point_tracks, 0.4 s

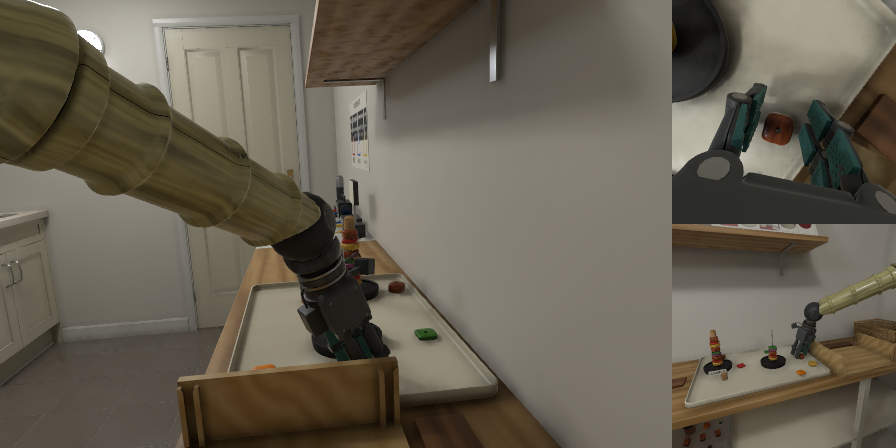R 42 202 608, 37 87 33, 46 14 -88, 50. Camera 343, -5 -98 -17
0: (332.9, 297.1, 0.568)
1: (352.3, 355.3, 0.638)
2: (378.0, 376.4, 0.577)

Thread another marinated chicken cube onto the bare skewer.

0: (333.2, 297.0, 0.568)
1: (355.7, 357.7, 0.630)
2: (374.8, 373.3, 0.585)
